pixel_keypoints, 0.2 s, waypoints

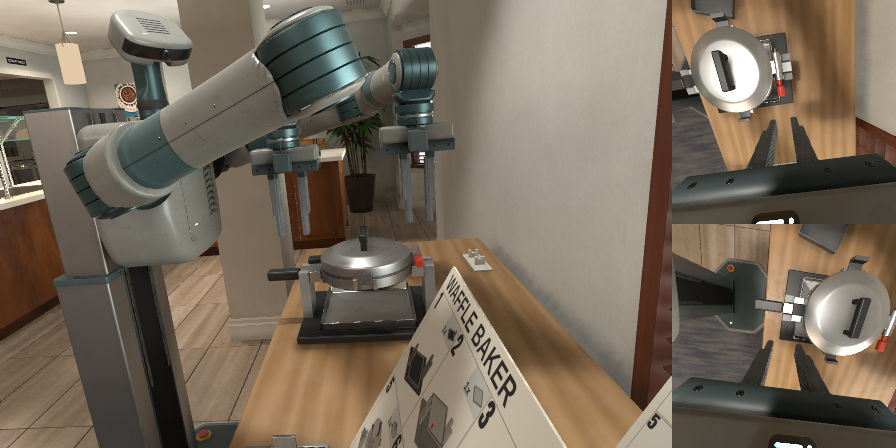R -86 10 870, 9 96 25, 99 -7 -11, 40. L 157 -18 799, 9 96 25, 99 -7 -10, 25. Base. Camera 1217, -9 -96 -25

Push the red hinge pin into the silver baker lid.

R444414439437507441467504441 L579389499 B500500500
